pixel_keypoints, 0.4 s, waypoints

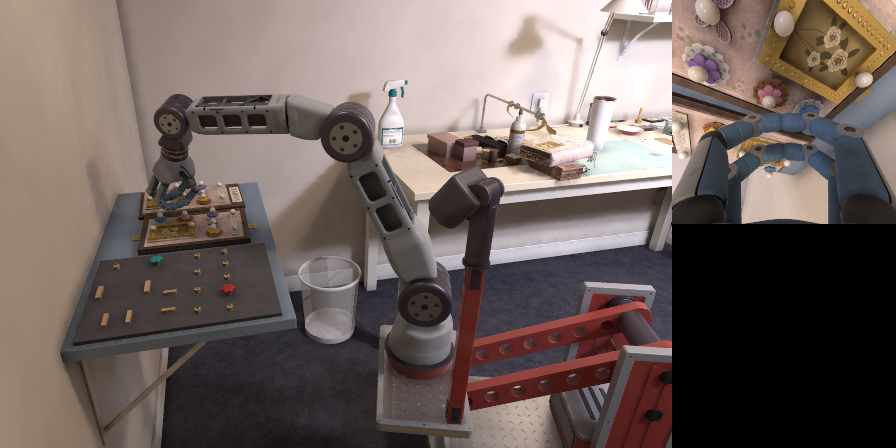R -408 -49 1250, -24 74 63, -72 30 -63, 0, tips 19 -7 130, 18 4 130, -18 5 130, -18 -5 130. Base. Camera 1382, 0 -90 -44

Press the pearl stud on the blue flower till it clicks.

R321417496326474497316478494t500500499i500499499m500498498r500501499 B500500500
